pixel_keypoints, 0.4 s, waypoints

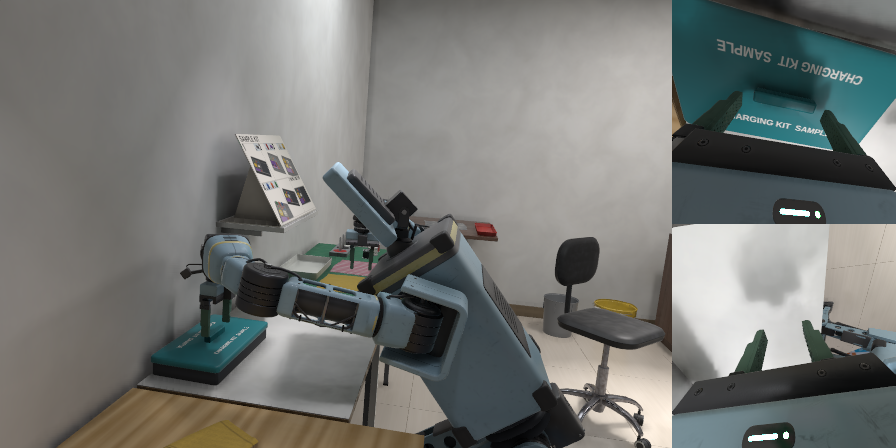R 85 143 1793, -6 99 15, 99 7 -8, 50. L -315 265 1385, -7 99 15, 23 -13 96, 110. Base. Camera 1352, 6 -98 -16

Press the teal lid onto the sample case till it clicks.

R526509500514560500534562500 L410565484418622484398644483 B500500500
